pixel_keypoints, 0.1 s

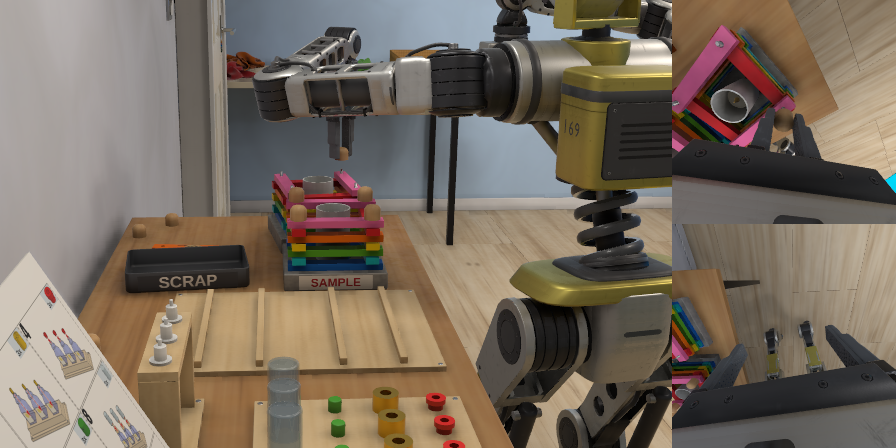R 333 -232 1768, -1 96 28, 97 -6 24, 110. L 9 -144 1787, -1 96 28, 67 -20 72, 26. Base. Camera 509, 1 -96 -28

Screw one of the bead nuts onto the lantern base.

R672228500 L504310502507400497500402507 B500500500
